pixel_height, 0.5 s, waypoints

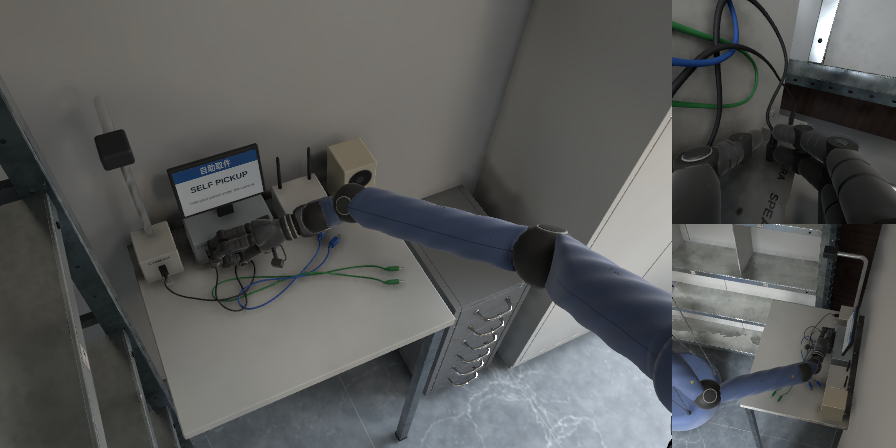R -265 1102 774, -93 26 -26, -20 -95 -23, 13, tips 0 -39 178, 15 -4 167, -15 -2 170. Base. Camera 1166, 2 78 62, 100 -2 0

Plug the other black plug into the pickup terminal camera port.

R217256057499500502494t500507503i500500500m500504501 B500500500
